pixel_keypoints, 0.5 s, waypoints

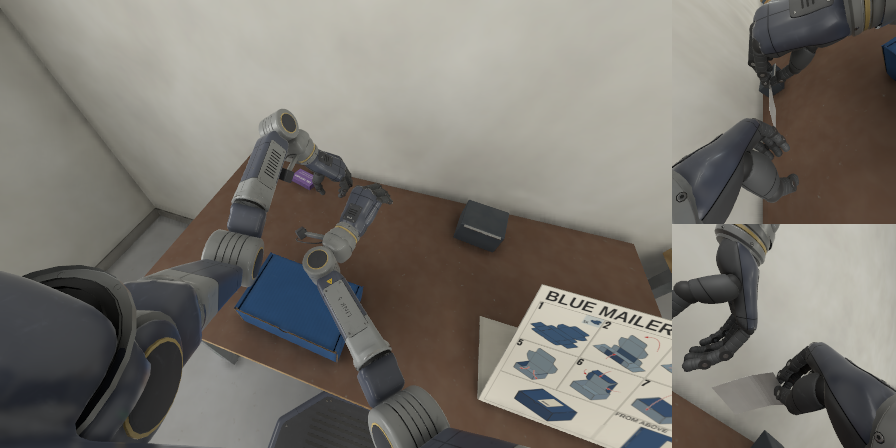R 101 -67 685, 61 -23 76, 13 -92 -38, 0, tips 16 40 123, 23 50 125, 4 49 126, -13 47 122, -28 49 109. L -12 -91 775, 2 49 87, -100 -7 6, 35, tips 15 -22 124, 21 -72 125, 4 -72 125, -13 -73 121, -27 -75 109. Base. Camera 1480, 0 -62 -79

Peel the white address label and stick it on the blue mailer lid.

R513471500t500516493i497488494m500492496r500501500l500501500 L493408501484450501506452500t500500500i500500500m500500500r500500500l500500500 B470516493
